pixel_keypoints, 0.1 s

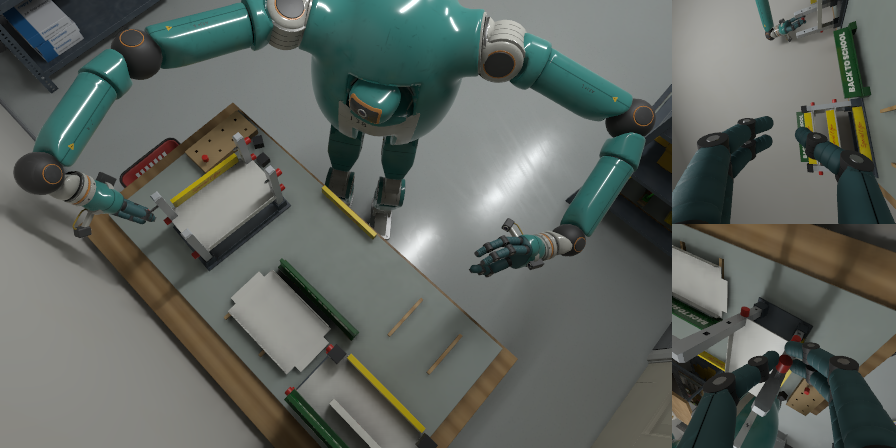R -409 -18 967, 38 29 88, -87 -22 45, 7, tips 0 -13 145, 12 9 146, -12 13 146. L 297 79 927, -92 18 -33, -16 62 77, 24, tips 0 21 146, 12 -20 147, -12 -20 147. Base. Camera 1092, 1 -34 -94

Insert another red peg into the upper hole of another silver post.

R264456501314486503308483499t500505498i500499499m500494498 Lt500500500i500500500m500500500
